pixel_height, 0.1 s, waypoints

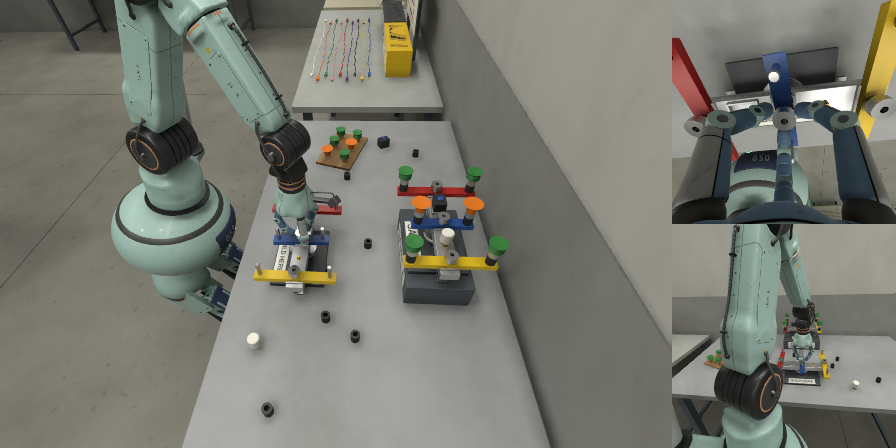R -107 621 561, 0 100 0, -66 0 -75, 29, tips 0 -23 147, 20 11 147, -19 11 147. Base. Camera 723, -2 73 69, 100 3 0

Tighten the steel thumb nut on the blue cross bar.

R299232101500392500499t500501500i500500500m501500500 B500500500
